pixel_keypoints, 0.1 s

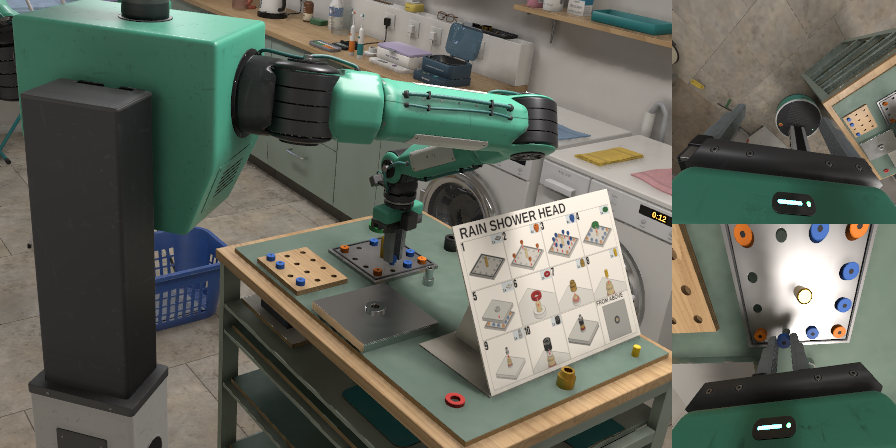R 125 68 1777, -7 91 41, 75 -22 63, 18. L -436 -393 1858, -7 91 41, 96 17 -21, 110. Base. Camera 837, 7 -91 -41

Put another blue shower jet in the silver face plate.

R561477503553553506560549500 L309164500336249500285238500 B500500500
